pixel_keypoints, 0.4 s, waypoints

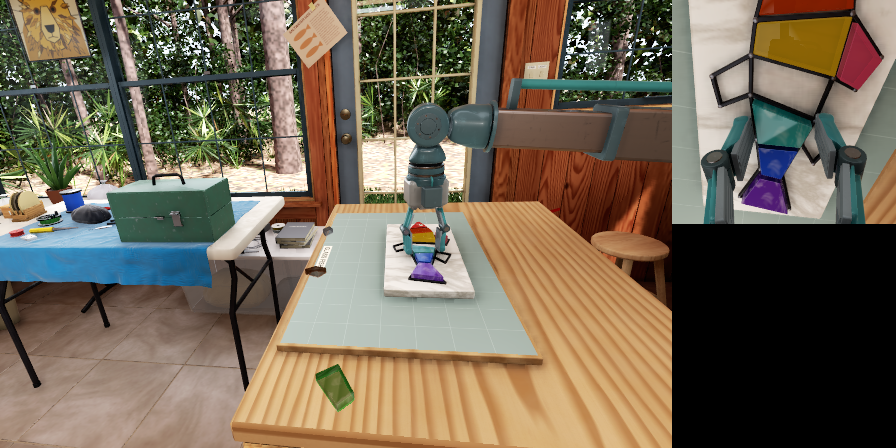R 172 40 703, 6 93 35, 100 -8 4, 51. Base. Camera 346, -6 -93 -36

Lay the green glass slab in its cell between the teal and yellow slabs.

R587426484568520484604515485 B500500500
